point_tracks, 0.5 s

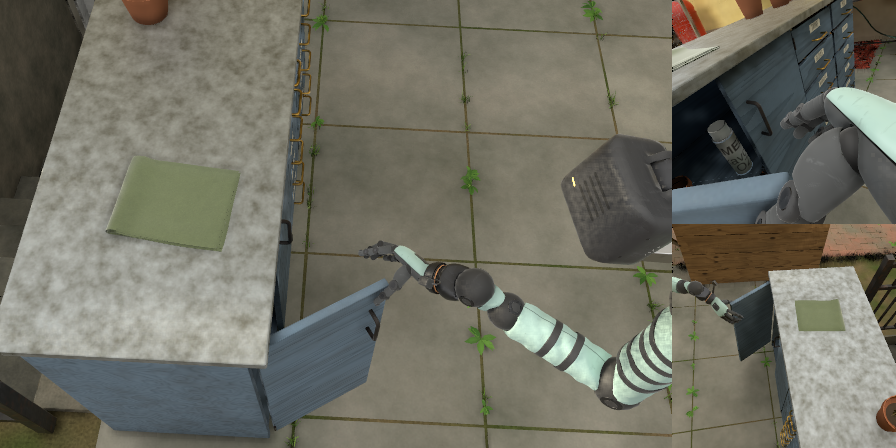R 79 113 1427, -77 44 46, -21 -86 47, 96, tips 15 -10 123, 26 104 125, 5 104 126, -16 104 122, -39 100 104. Base. Camera 2102, 3 -48 -87
0: (417.5, 252.2, 1.372)
1: (377.8, 300.0, 1.399)
2: (365.3, 251.9, 1.454)
3: (0.015, -0.010, 0.123)
4: (0.026, 0.104, 0.125)
5: (0.005, 0.104, 0.126)
6: (-0.016, 0.104, 0.122)
7: (-0.039, 0.100, 0.104)
base: (0.000, 0.000, 0.000)

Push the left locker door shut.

0: (381.9, 218.8, 1.416)
1: (338.3, 259.9, 1.448)
2: (335.5, 214.0, 1.504)
3: (0.015, -0.011, 0.123)
4: (0.025, 0.104, 0.125)
7: (-0.040, 0.101, 0.104)
